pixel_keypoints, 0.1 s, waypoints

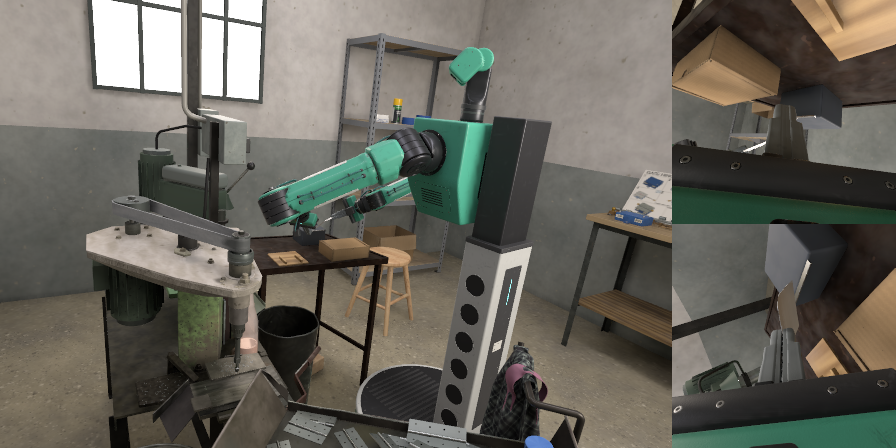R -5 -33 1878, -84 32 44, 40 91 8, 0. L -114 31 1748, 17 51 84, -94 -17 29, 0. Base. Camera 836, 9 -96 -27

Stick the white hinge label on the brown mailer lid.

R528473514502485498504491499 L465487500469508501475510499 B500500500
